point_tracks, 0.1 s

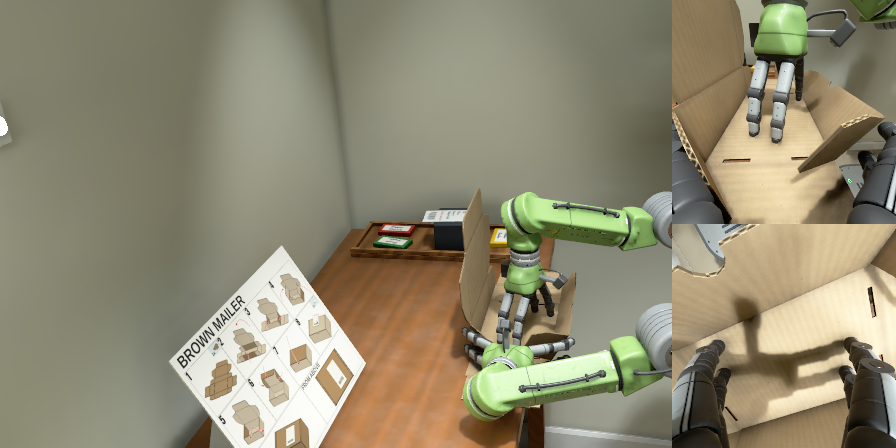R 403 213 1596, 11 92 39, -65 36 -67, 126, tips 19 -74 147, 18 74 146, -18 74 146, -18 -74 147. L 364 238 1501, 40 -20 89, 91 5 -40, 126, tips 20 100 128, 18 -104 127, -18 -100 131, -18 92 134. Base. Camera 1638, -12 -92 -38
0: (524.3, 273.0, 1.550)
1: (541.4, 308.4, 1.645)
2: (507.9, 339.3, 1.547)
3: (0.019, -0.074, 0.147)
4: (0.018, 0.074, 0.146)
5: (-0.018, 0.074, 0.146)
6: (-0.018, -0.074, 0.147)
10: (505.5, 364.3, 1.394)
11: (555.5, 346.6, 1.472)
12: (481.4, 338.1, 1.531)
13: (0.020, 0.100, 0.128)
14: (0.018, -0.104, 0.127)
15: (-0.018, -0.100, 0.131)
16: (-0.018, 0.092, 0.134)
base: (0.000, 0.000, 0.000)

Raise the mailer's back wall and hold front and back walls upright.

0: (525.8, 278.8, 1.556)
1: (542.0, 315.0, 1.647)
2: (510.6, 344.0, 1.555)
3: (0.019, -0.071, 0.148)
4: (0.018, 0.074, 0.147)
5: (-0.018, 0.076, 0.146)
6: (-0.018, -0.071, 0.148)
10: (509.1, 363.2, 1.397)
11: (556.3, 345.0, 1.480)
12: (481.9, 338.4, 1.533)
13: (0.021, 0.099, 0.129)
14: (0.018, -0.098, 0.132)
15: (-0.018, -0.094, 0.136)
16: (-0.018, 0.093, 0.134)
